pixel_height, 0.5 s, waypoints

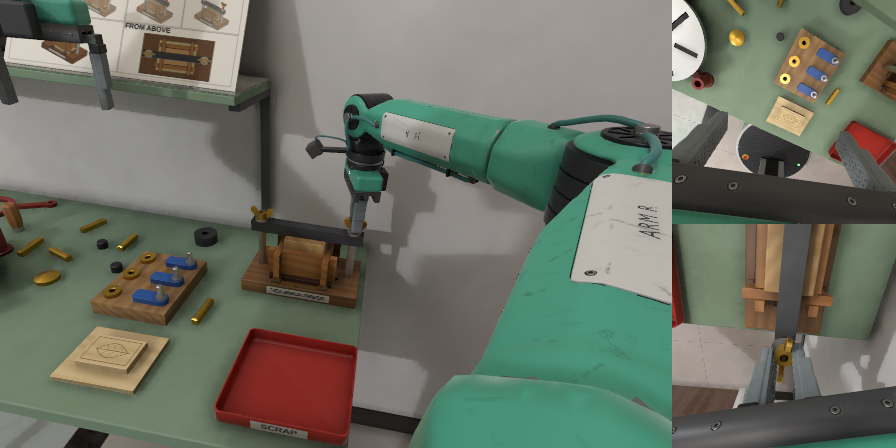R 72 339 596, 1 100 0, -14 0 99, 17. L -377 129 509, 0 100 0, 99 0 17, 110. Camera 503, 5 50 86, 100 -10 0

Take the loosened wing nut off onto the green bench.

R355218173499443501483 L057096374
